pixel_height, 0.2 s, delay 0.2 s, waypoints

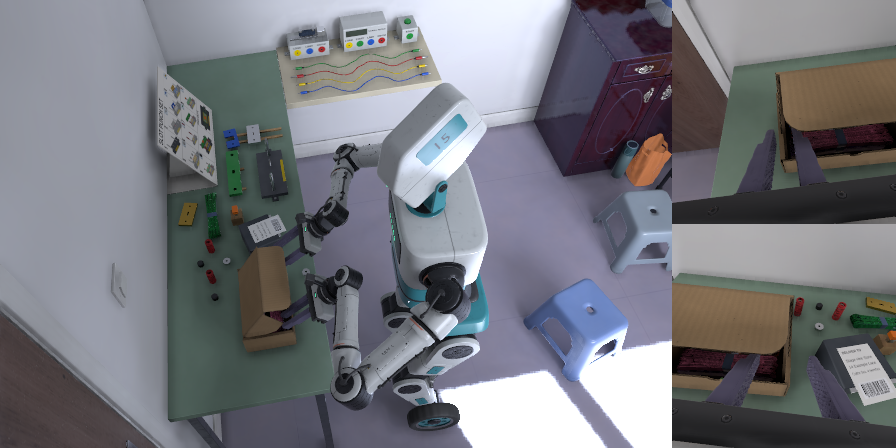R -248 1520 962, -72 68 -11, -12 3 99, 68. L -212 1520 739, -72 68 -12, -18 -2 98, 24. Base. Camera 1673, -4 81 58, 100 5 0

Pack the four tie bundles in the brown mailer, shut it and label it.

R297246198479517487500 L288332200500499499500 B500500500
